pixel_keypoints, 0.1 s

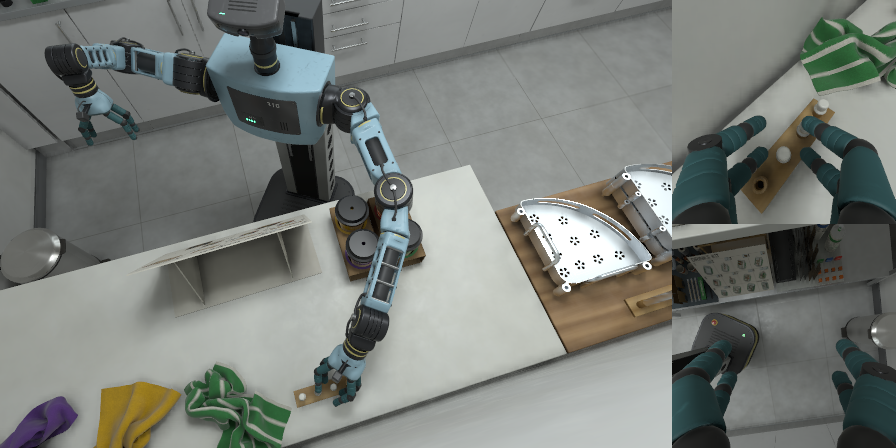R -631 -253 1117, 6 64 76, -99 14 -4, 103, tips 19 -60 131, 19 60 132, -19 60 131, -19 -60 131. L -11 401 958, -39 83 39, -83 -50 24, 34, tips 19 25 131, 19 -25 131, -19 -25 131, -19 25 131. Base. Camera 1087, -2 -41 -91

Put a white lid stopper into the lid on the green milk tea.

R255309500300361500253369500t500500500i500500500m500500500r500500500 L514694501486736500503754502t500494500i500506500m500506500r500494500 B500500500
